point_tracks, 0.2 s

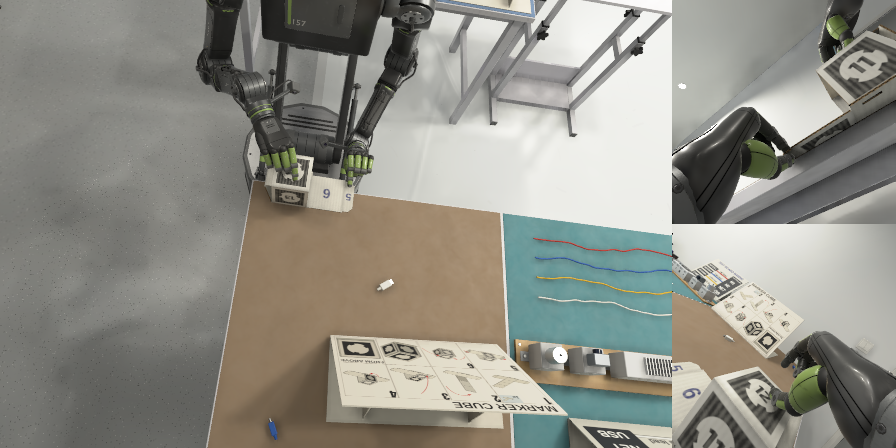R -110 -124 1081, 20 83 53, 41 42 -81, 19, tips 15 24 124, 15 74 125, 6 44 75, -10 40 67, -21 39 59. L 39 -111 1229, -11 92 -37, -12 35 93, 0, tips 15 -40 124, 16 -53 125, 6 -43 73, -10 -40 64, -22 -39 58. Base. Camera 1101, 12 -35 -93
0: (276.4, 125.2, 1.018)
1: (287.0, 169.2, 1.097)
2: (292.2, 174.5, 1.065)
3: (0.015, 0.024, 0.124)
4: (0.015, 0.074, 0.125)
5: (0.006, 0.044, 0.075)
6: (-0.010, 0.040, 0.067)
7: (-0.021, 0.039, 0.059)
10: (353.4, 145.6, 1.273)
11: (348.6, 184.5, 1.238)
12: (349.7, 181.3, 1.220)
13: (0.015, -0.040, 0.124)
14: (0.016, -0.053, 0.125)
15: (0.006, -0.043, 0.073)
16: (-0.010, -0.040, 0.064)
17: (-0.022, -0.039, 0.058)
base: (0.000, 0.000, 0.000)

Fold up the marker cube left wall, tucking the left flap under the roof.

0: (276.5, 126.7, 1.022)
1: (286.0, 169.2, 1.108)
2: (293.3, 176.8, 1.063)
3: (0.014, 0.008, 0.125)
5: (0.006, 0.044, 0.074)
7: (-0.021, 0.039, 0.060)
10: (352.9, 145.0, 1.271)
11: (348.6, 184.1, 1.237)
12: (349.3, 180.9, 1.218)
13: (0.017, -0.059, 0.116)
14: (0.020, -0.033, 0.117)
15: (0.006, -0.043, 0.070)
16: (-0.010, -0.040, 0.062)
17: (-0.020, -0.040, 0.056)
